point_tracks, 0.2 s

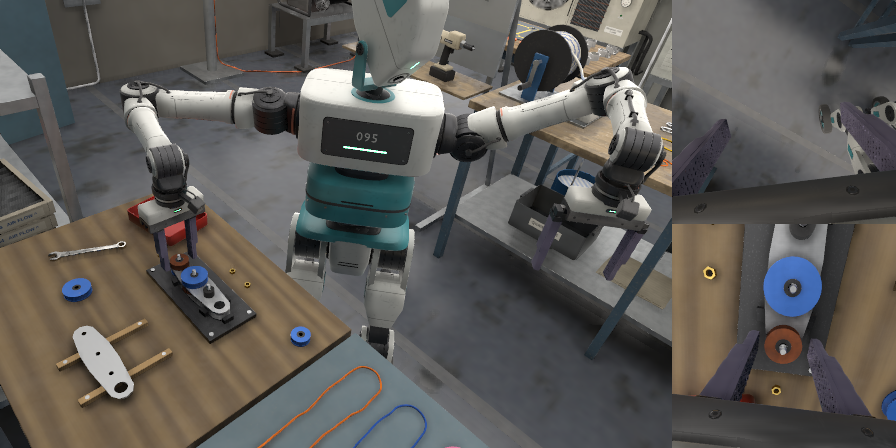R -361 79 1136, -10 79 61, -72 37 -59, 57. L 458 83 954, -9 79 61, -99 -14 3, 128. Base. Camera 845, 9 -79 -61
0: (172.4, 215.8, 1.063)
1: (192.8, 250.6, 1.159)
2: (162.4, 264.4, 1.113)
10: (598.4, 216.5, 0.881)
11: (534.0, 260.5, 0.956)
12: (610.9, 271.6, 0.952)
base: (0.000, 0.000, 0.000)

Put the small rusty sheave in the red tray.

0: (172.7, 218.0, 1.067)
1: (185.3, 256.0, 1.151)
2: (170.8, 262.6, 1.129)
